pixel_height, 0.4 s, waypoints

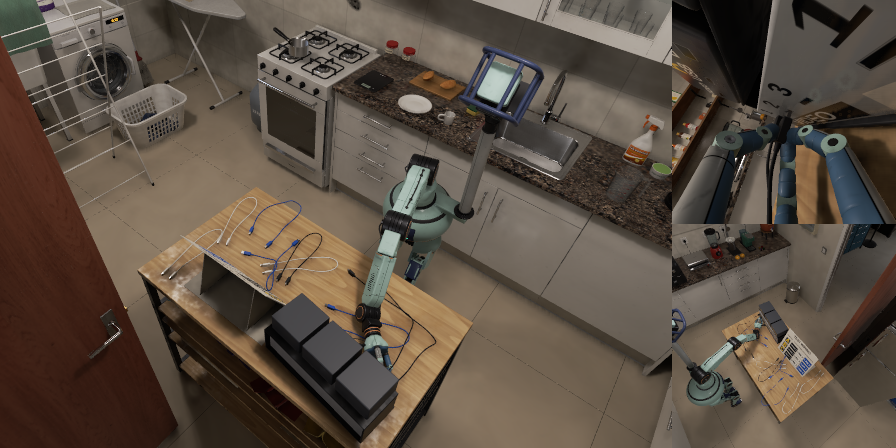R 252 1520 744, 15 2 -99, 11 99 4, 5, tips 0 -14 146, 6 6 144, -4 8 143. Base. Camera 1574, 4 72 69, 100 -6 0

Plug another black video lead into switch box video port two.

R382376053500498498511t500524486i477484480m519484484 B500500500
